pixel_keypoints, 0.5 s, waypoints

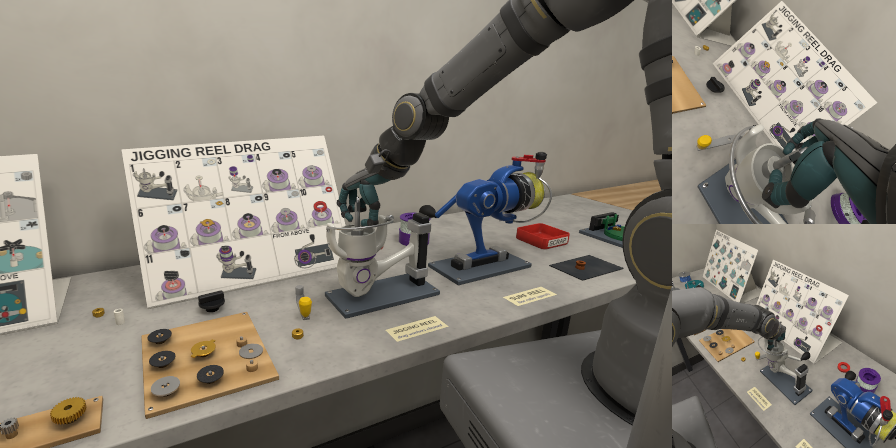R 36 2 733, -5 96 28, -63 -25 74, 15, tips 15 19 91, 15 57 91, 5 37 57. Base. Camera 390, -1 -95 -33

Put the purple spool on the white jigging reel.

R524339471528452469512445475t500501500i499501500m500500503 B500500500
